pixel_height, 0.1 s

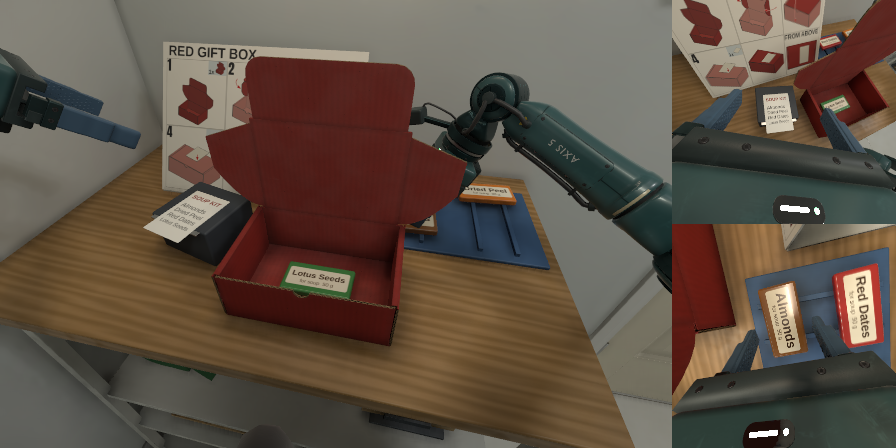R 144 347 464, -38 92 6, 17 1 99, 75. L -276 155 380, 51 64 57, 72 4 -70, 110. Base. Camera 406, 0 64 77, 100 0 0

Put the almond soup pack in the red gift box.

R409213039500500500500
